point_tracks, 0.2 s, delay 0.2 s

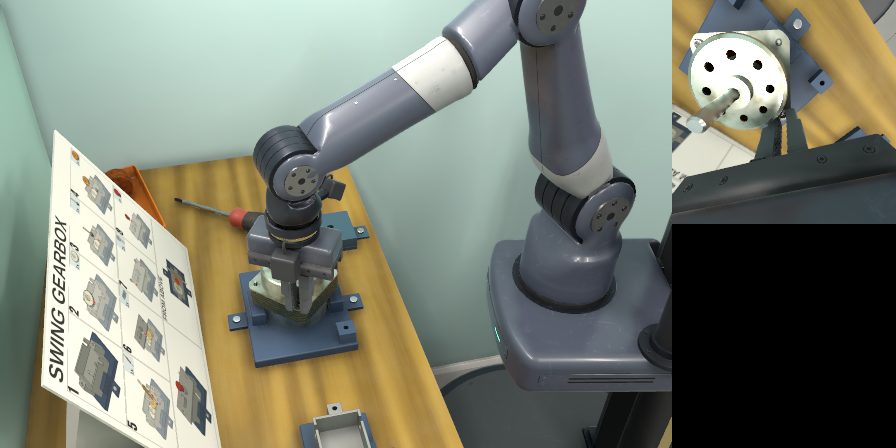R -50 103 991, 1 77 64, 95 18 -24, 10. Base. Camera 791, -1 -77 -63
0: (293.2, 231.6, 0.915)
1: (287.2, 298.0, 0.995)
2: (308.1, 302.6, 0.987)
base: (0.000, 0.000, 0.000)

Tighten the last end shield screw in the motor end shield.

0: (295.1, 231.3, 0.914)
1: (282.6, 300.5, 0.991)
2: (316.1, 299.4, 0.991)
